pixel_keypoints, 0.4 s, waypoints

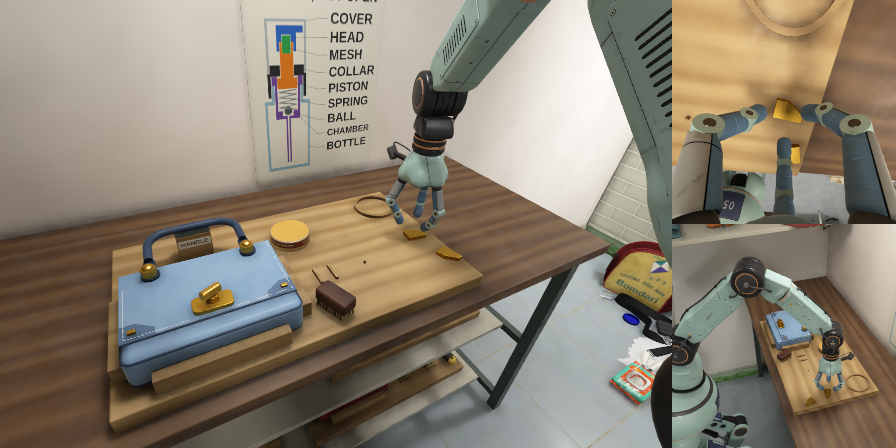R 164 -13 729, -4 83 55, 100 -1 10, 42, tips 0 -29 146, 25 15 147, -25 15 147. Base. Camera 462, 4 -83 -56

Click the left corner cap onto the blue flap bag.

R585433526t500499501i500500500m500500500
